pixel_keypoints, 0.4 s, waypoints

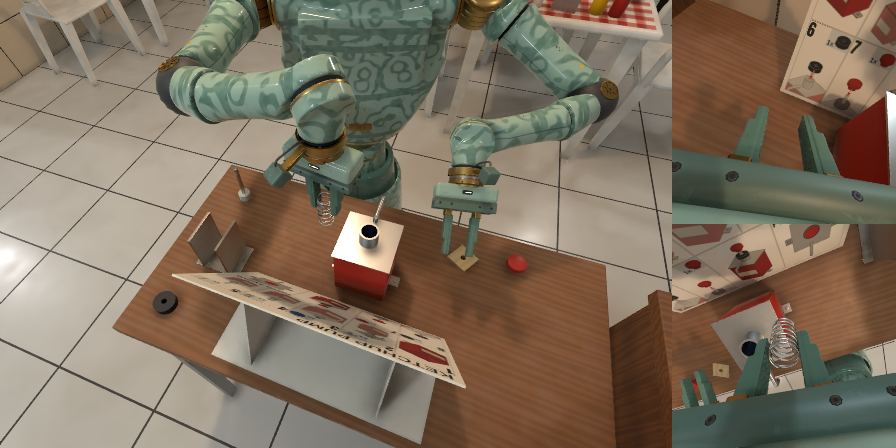R -17 -35 612, 2 59 81, -87 -38 30, 28. L 231 48 696, -12 99 1, -99 -12 12, 33. Camera 732, -2 -58 -81

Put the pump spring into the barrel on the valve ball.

R535393550542472549521466536 L627443500
